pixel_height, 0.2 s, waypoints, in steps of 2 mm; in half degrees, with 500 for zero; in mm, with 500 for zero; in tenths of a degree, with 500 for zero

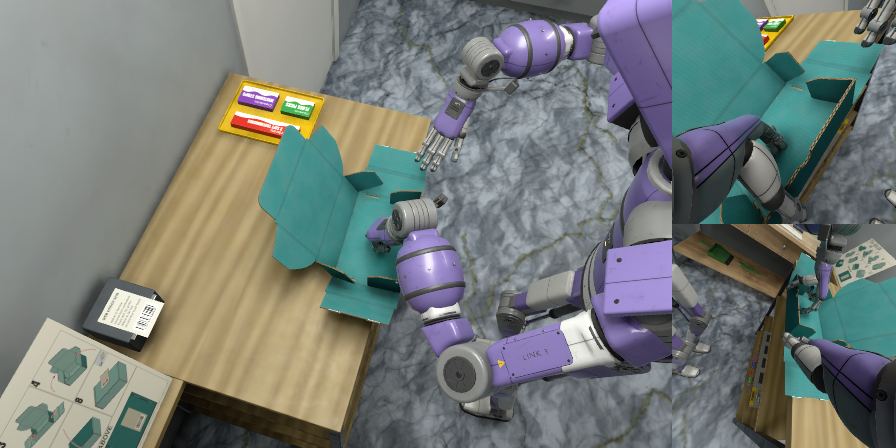R 264 1051 791, 13 97 22, -62 25 -74, 30, tips 55 104 75, 27 144 96, 4 153 102, -17 145 97. L 117 1102 519, 27 94 -20, 73 -34 -60, 79, tips 16 4 124, 23 -89 126, 6 -91 125, -10 -41 63. Base. Camera 1994, -1 88 47, 100 2 0

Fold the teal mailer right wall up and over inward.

R469142459495521503499t500500500i500500500m500501499r499500500 L396255439496500497485t500494501i501499500m500499500r500500500
